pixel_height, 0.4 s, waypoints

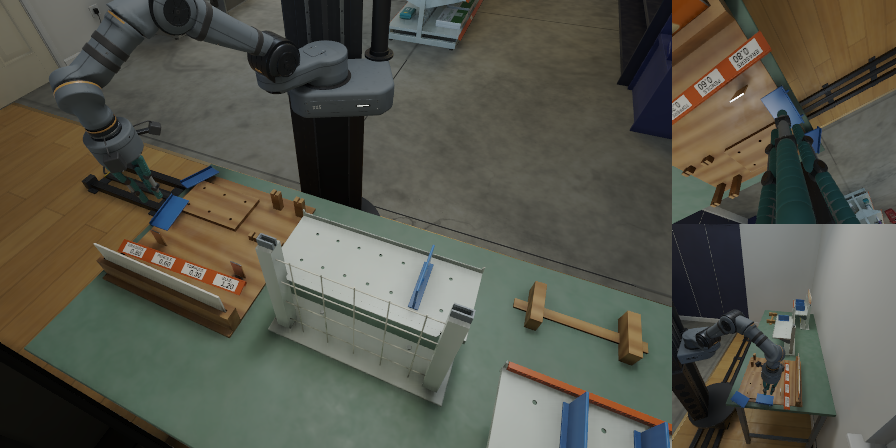R -485 663 695, 4 99 10, -98 2 22, 26. Base. Camera 768, -2 75 66, 100 3 0

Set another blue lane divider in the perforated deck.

R150199059508523499500
